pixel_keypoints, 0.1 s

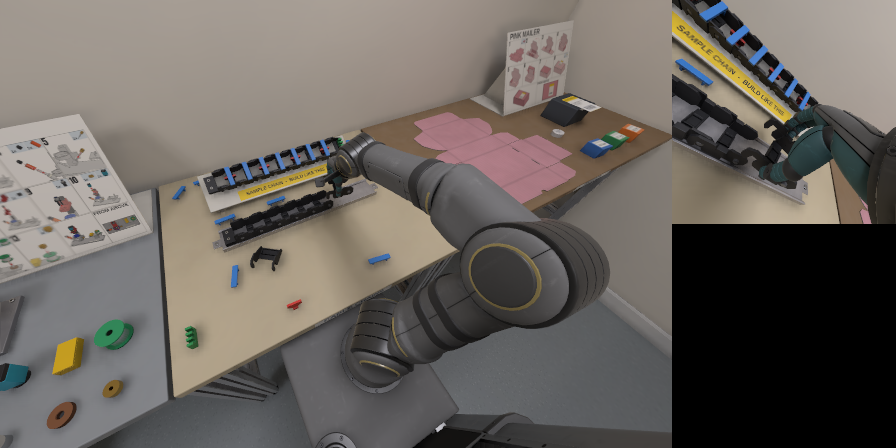R -2 -110 655, -3 54 84, -27 -81 52, 51, tips 13 6 105, 17 70 105, 3 70 105. Base. Head -27 52. Camera 1375, 0 -62 -78

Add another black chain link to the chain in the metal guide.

R496389516499450521491431505t501516499i500489499m500495499 B500500500
